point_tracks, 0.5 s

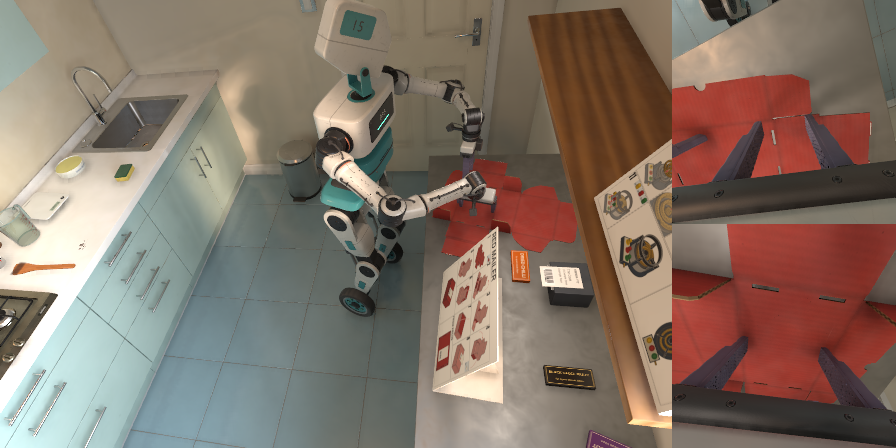R 547 -69 1653, 33 26 91, -90 -21 39, 108. L 541 -212 1753, 14 71 69, 42 -67 61, 64. Base. Camera 1279, -17 -66 -73
0: (474.9, 195.2, 1.545)
1: (493.1, 208.4, 1.629)
2: (459.3, 202.1, 1.678)
10: (468.8, 146.9, 1.671)
11: (469.0, 165.4, 1.779)
12: (464.3, 177.5, 1.728)
base: (0.000, 0.000, 0.000)

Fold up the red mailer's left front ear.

0: (474.6, 197.6, 1.555)
1: (492.8, 211.0, 1.638)
2: (459.2, 204.6, 1.688)
10: (462.4, 149.9, 1.708)
11: (462.6, 167.6, 1.816)
12: (457.8, 179.6, 1.765)
